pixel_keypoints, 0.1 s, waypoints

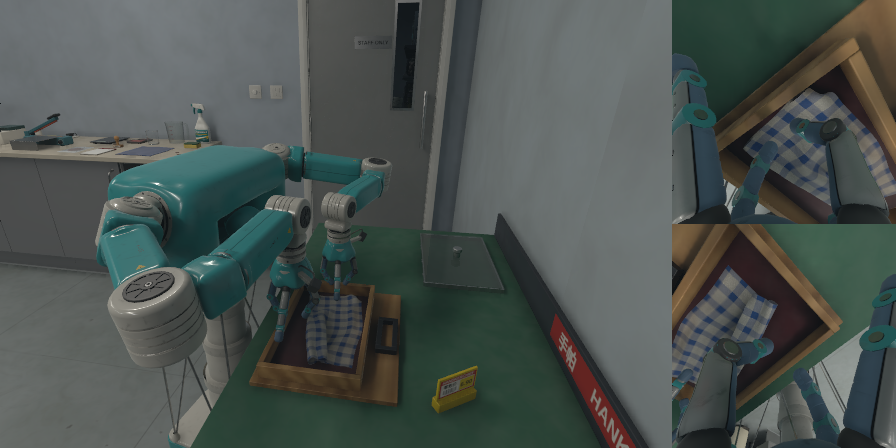R -87 180 765, 1 92 38, -98 -6 17, 32, tips 0 -23 123, 96 0 108, 0 22 123, -96 0 109. L 7 154 1010, 0 92 40, 100 2 -5, 21, tips 0 17 123, 92 0 112, 0 -18 124, -94 0 110. Base. Camera 604, 0 -92 -39

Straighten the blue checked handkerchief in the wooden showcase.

R454552500468631500447627499t500501500i500500500m500500501r501500500 L502489473508551474495551474t500499500i504500496m500502499r497500497 B500500501
